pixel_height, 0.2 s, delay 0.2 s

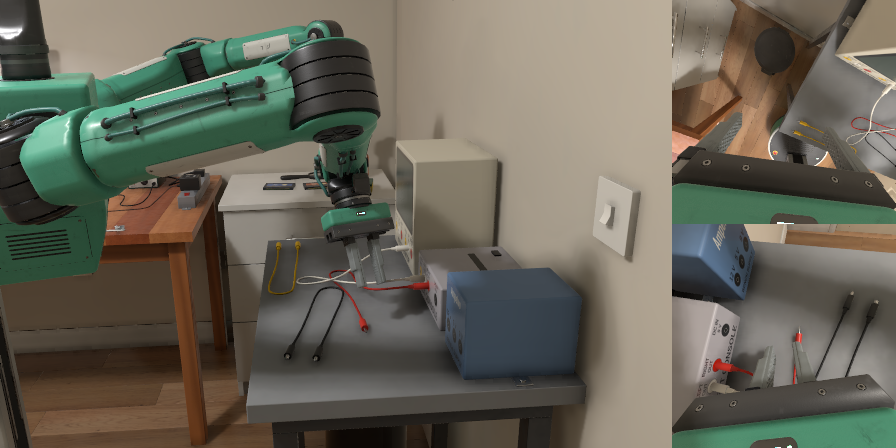R 48 393 931, 20 86 -46, -92 0 -39, 24. L -27 218 1420, 0 100 0, 33 0 -94, 110. Base. Camera 470, -1 30 95, 100 2 0

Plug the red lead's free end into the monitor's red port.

R363287065500529501500 L326128252 B500500500
